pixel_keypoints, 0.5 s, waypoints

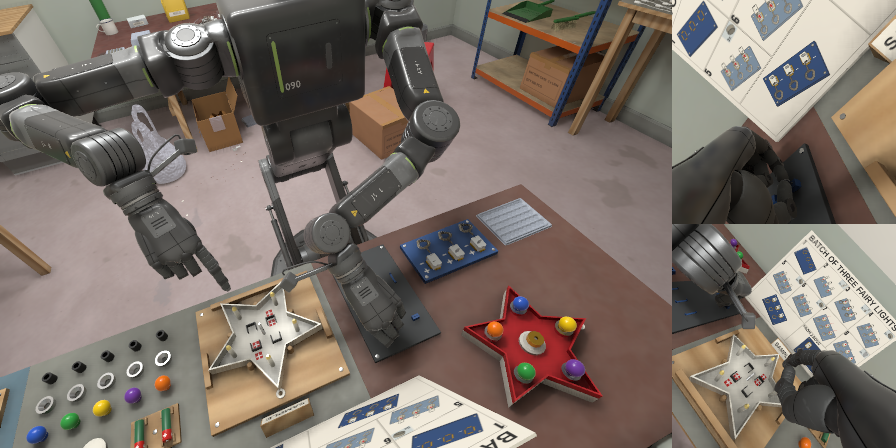R -234 78 590, 8 67 74, 67 51 -54, 0, tips 33 78 94, 29 110 121, 5 40 64, -10 38 59, -22 37 54. L 89 205 647, 38 63 68, -42 -53 73, 0, tips 18 -39 106, 19 -53 108, 7 -43 74, -10 -40 66, -22 -39 60. Base. Camera 1420, -8 -67 -74

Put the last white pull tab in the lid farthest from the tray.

R335496500t500500500i500500500m500499500r500500500l500500500 L525611494t500496497i501504497m500500497r500500497l501499497 B500500500
